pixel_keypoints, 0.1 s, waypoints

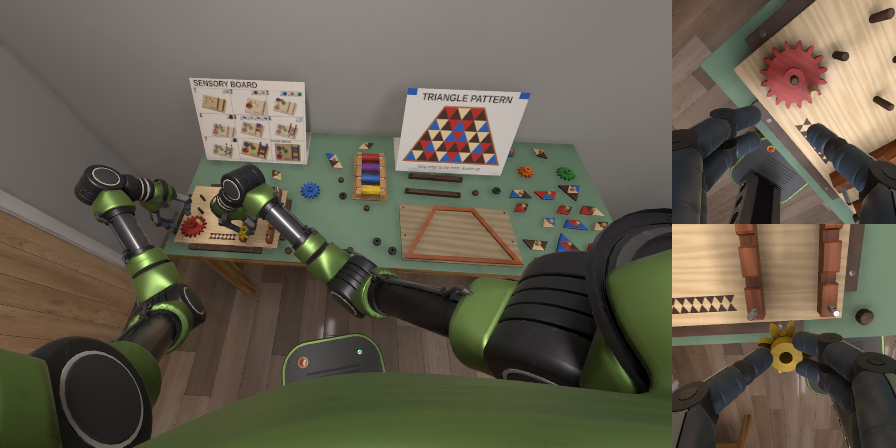R -282 15 800, 0 49 87, 100 2 -1, 15, tips 0 -17 145, 12 15 146, -12 16 146. L -490 -21 823, 0 48 87, 71 -61 34, 36, tips 0 27 146, 12 -26 147, -12 -26 147. Base. Camera 839, 0 -49 -87

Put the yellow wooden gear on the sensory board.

R393473504403504504409505504t500508497i500494498m500493497 L321455505351480504335496505t500500500i500500500m500500500 B540525514
